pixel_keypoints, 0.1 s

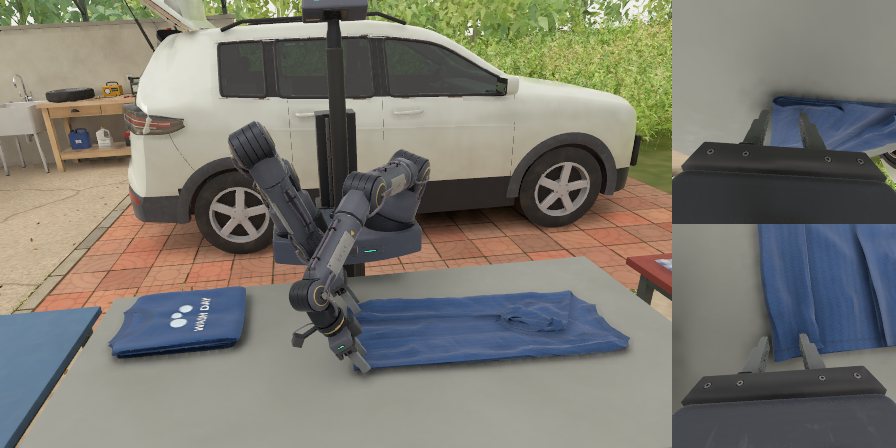R 53 226 1342, 55 80 26, 1 30 -95, 43. L 62 316 1122, 53 73 43, -11 -45 89, 43. Base. Camera 747, -5 -93 -38

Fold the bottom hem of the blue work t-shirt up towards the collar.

R494574503 L498656503 B500500500
